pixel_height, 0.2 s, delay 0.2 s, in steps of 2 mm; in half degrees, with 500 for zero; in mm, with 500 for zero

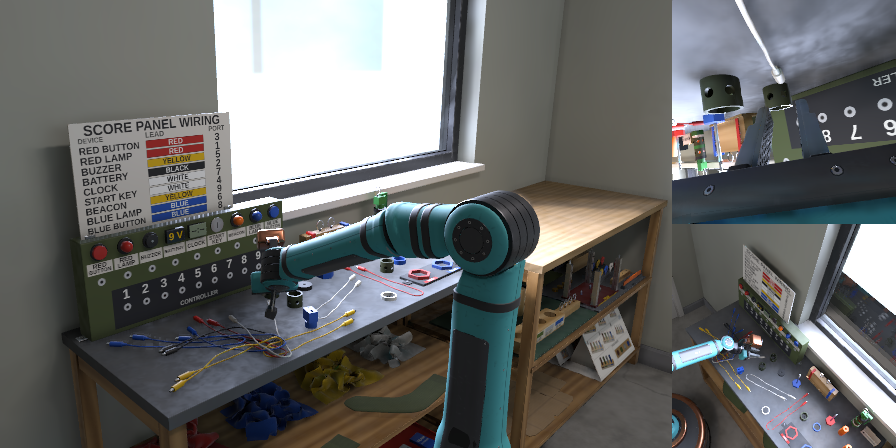R -165 600 1431, -19 57 80, -97 0 -24, 25. Camera 1508, 0 28 96, 100 -1 0

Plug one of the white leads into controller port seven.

R269296440
